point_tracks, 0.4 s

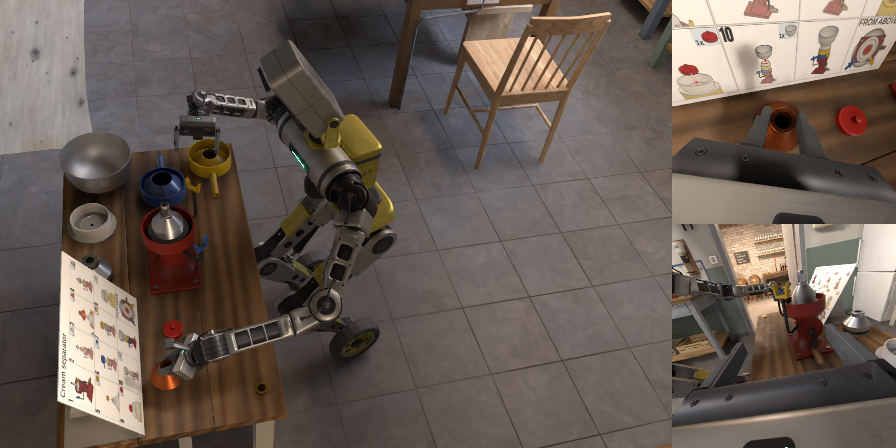R -434 -236 2029, 9 81 -59, -98 -2 -18, 110. L -450 372 1725, -74 33 59, 20 -73 65, 35. Base. Camera 1643, 9 -65 -76
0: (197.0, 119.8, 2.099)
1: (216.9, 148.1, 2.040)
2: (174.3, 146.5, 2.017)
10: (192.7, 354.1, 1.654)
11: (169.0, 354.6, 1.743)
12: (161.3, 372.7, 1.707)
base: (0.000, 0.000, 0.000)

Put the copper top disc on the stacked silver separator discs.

0: (195.2, 120.8, 2.093)
1: (208.4, 149.1, 2.031)
2: (178.8, 147.9, 2.015)
10: (192.4, 352.2, 1.647)
11: (168.0, 354.4, 1.732)
12: (161.6, 369.3, 1.703)
